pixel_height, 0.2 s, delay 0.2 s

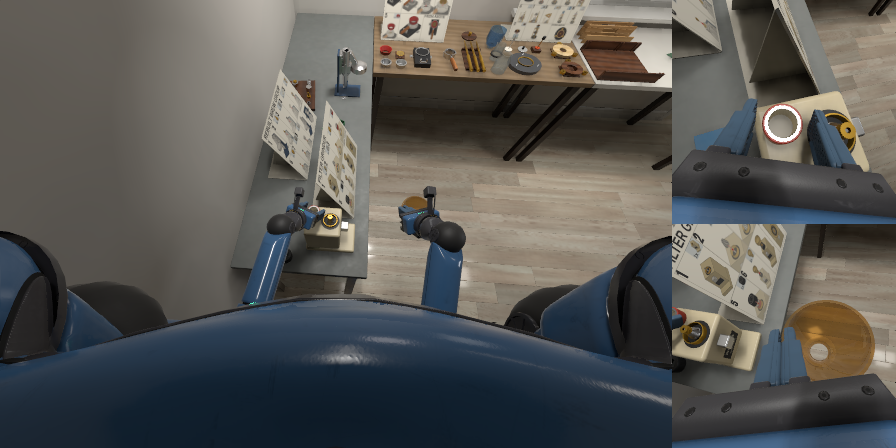R 212 678 359, -19 71 68, 97 0 26, 4. L -81 786 421, 33 71 63, 89 0 -46, 60. Base. Camera 988, 0 91 42, 100 0 0

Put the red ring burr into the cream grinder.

R403210310500500500499 L313208203500500500477
